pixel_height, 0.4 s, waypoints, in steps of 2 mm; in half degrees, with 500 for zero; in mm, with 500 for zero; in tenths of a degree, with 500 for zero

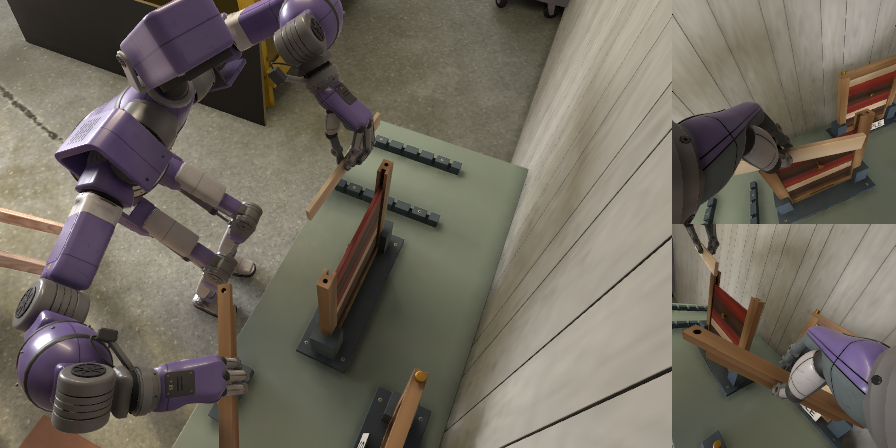R -182 789 209, 23 94 25, 96 -26 8, 18, tips 16 29 125, 22 62 126, 4 62 125, -13 64 121. L 13 688 572, -6 94 -35, -90 10 42, 3, tips 13 -39 124, 22 -56 127, 4 -58 127, -13 -60 123. Base. Camera 1818, 0 85 53, 100 0 0

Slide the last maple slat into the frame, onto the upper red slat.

R226372514500500500485t500514496i500493498m500494498r500500500 L356194567499500500497t501483494i499509497m500503499r500502499
